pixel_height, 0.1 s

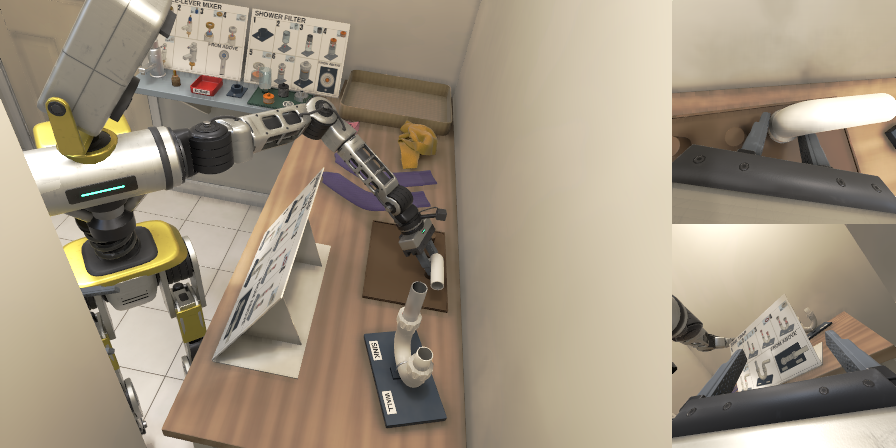R -372 787 550, 97 -26 3, 14 41 -90, 110. L 345 876 844, 57 76 -31, -48 0 -88, 38. Base. Camera 923, 6 67 74, 100 -10 0

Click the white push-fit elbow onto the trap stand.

R108319136 L434260064500500500490 B500500500
